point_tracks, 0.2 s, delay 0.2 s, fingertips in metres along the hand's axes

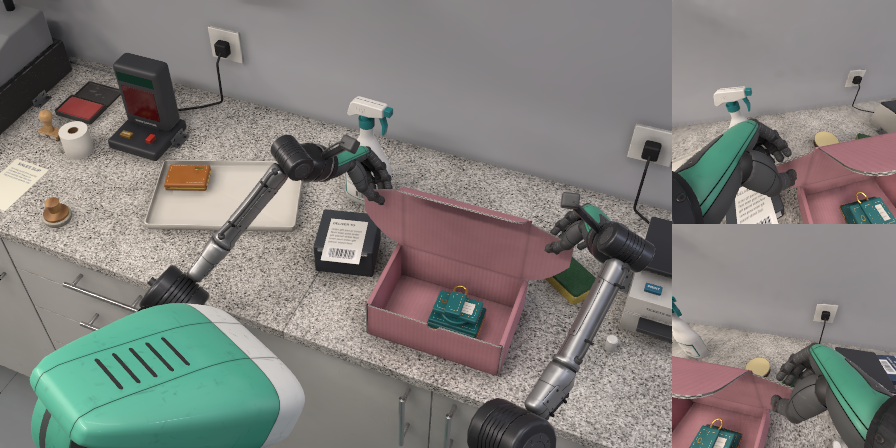R 381 27 1446, -45 36 82, 50 -65 57, 22, tips 15 27 124, 21 63 125, 4 64 125, -12 65 121, -27 66 109. L 85 -60 1548, 59 66 46, -31 71 -63, 19, tips 15 -29 124, 21 -63 126, 4 -63 126, -13 -64 122, -27 -67 109. Base. Camera 1295, -5 -69 -72
0: (604.3, 212.7, 1.348)
1: (550.6, 246.4, 1.435)
2: (559.1, 230.5, 1.458)
3 thumb: (0.015, 0.027, 0.124)
4 index: (0.021, 0.063, 0.125)
5 middle: (0.004, 0.064, 0.125)
6 ring: (-0.012, 0.065, 0.121)
7 little: (-0.027, 0.066, 0.109)
10: (342.8, 144.8, 1.492)
11: (377.8, 197.7, 1.535)
12: (383.5, 183.3, 1.560)
13 thumb: (0.015, -0.029, 0.124)
14 index: (0.021, -0.063, 0.126)
15 middle: (0.004, -0.063, 0.126)
16 ring: (-0.013, -0.064, 0.122)
17 little: (-0.027, -0.067, 0.109)
base: (0.000, 0.000, 0.000)

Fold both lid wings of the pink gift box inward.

0: (600.7, 216.7, 1.356)
1: (549.3, 247.2, 1.447)
2: (555.2, 236.4, 1.463)
3 thumb: (0.015, 0.033, 0.124)
4 index: (0.021, 0.056, 0.125)
5 middle: (0.004, 0.056, 0.125)
6 ring: (-0.012, 0.058, 0.121)
7 little: (-0.027, 0.058, 0.109)
10: (344.7, 149.8, 1.496)
11: (380.9, 199.1, 1.545)
12: (384.1, 190.6, 1.559)
13 thumb: (0.015, -0.037, 0.124)
14 index: (0.021, -0.053, 0.126)
15 middle: (0.004, -0.054, 0.126)
16 ring: (-0.013, -0.056, 0.122)
17 little: (-0.027, -0.058, 0.109)
